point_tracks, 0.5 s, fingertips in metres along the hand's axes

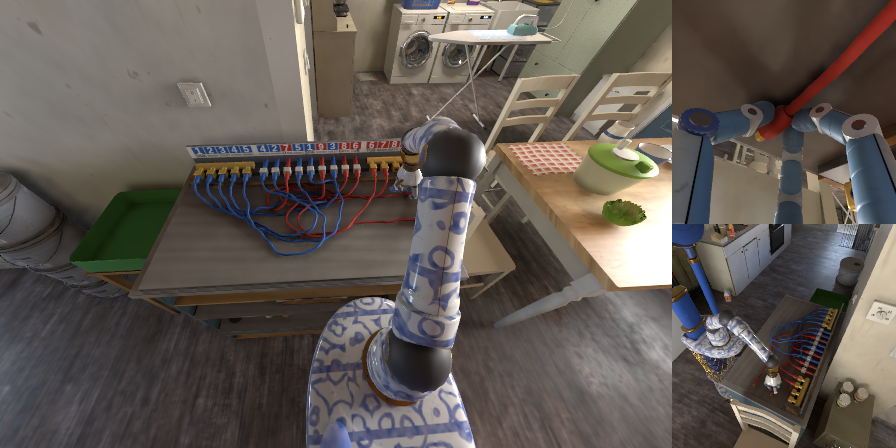R 284 -121 871, 22 49 84, -20 -82 53, 11, tips 0 -17 144, 8 10 141, -2 10 141. Base. Head -4 53. Camera 651, 0 -60 -80
0: (410.1, 170.6, 0.770)
1: (409.6, 194.8, 0.863)
2: (406.6, 188.9, 0.879)
3 thumb: (0.000, -0.017, 0.144)
4 index: (0.008, 0.010, 0.141)
5 middle: (-0.002, 0.010, 0.141)
base: (0.000, 0.000, 0.000)
head: (-0.070, 0.925)

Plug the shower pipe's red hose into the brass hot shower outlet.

0: (415.4, 158.9, 0.726)
1: (415.7, 188.0, 0.814)
2: (409.1, 176.9, 0.843)
3 thumb: (0.000, 0.018, 0.119)
4 index: (-0.024, -0.014, 0.107)
5 middle: (0.025, -0.015, 0.107)
